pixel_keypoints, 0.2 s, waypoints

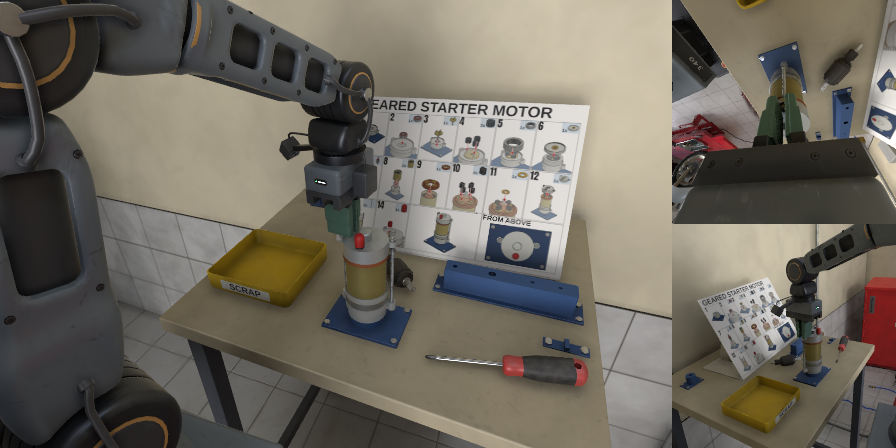R 11 -1 590, 5 86 51, 52 -46 72, 8. Base. Camera 471, -6 -86 -51

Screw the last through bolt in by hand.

R502380501500500511512494491 B500500500
